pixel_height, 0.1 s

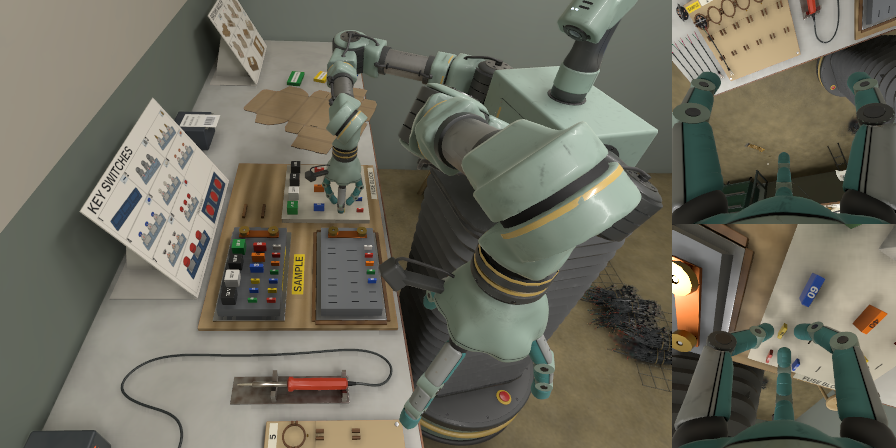R 40 698 796, 0 100 0, 7 0 100, 27, tips 0 -22 147, 18 11 146, -18 11 146. L 148 401 203, 0 100 0, -21 0 98, 142, tips 0 82 147, 71 -41 147, -71 -41 147. Base. Camera 754, 3 70 72, 100 -4 0

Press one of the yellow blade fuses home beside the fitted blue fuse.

R341202056t500501499i500500500m500500500 L459362353 B500500500
